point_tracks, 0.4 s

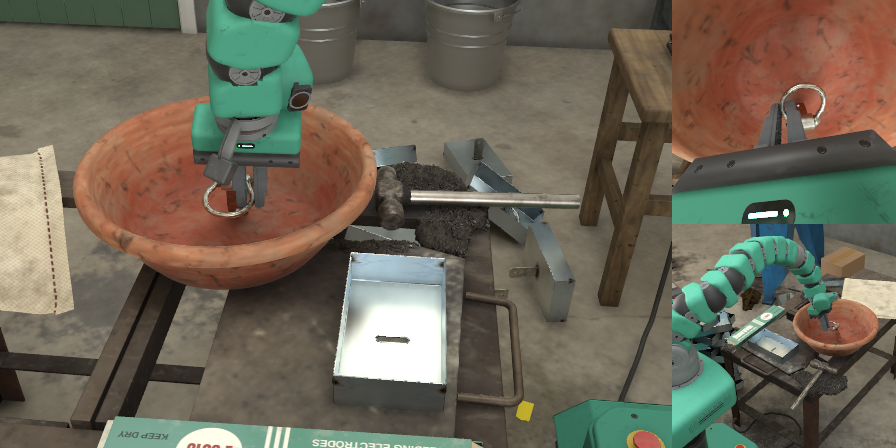R -98 -34 917, -5 61 79, -100 -3 -4, 9. Camera 592, 0 -81 -59
0: (245.9, 118.6, 0.822)
1: (262.4, 193.8, 0.918)
2: (237.1, 193.0, 0.916)

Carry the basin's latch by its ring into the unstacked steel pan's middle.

0: (247.4, 94.3, 0.798)
1: (261.0, 173.8, 0.894)
2: (242.9, 173.3, 0.893)
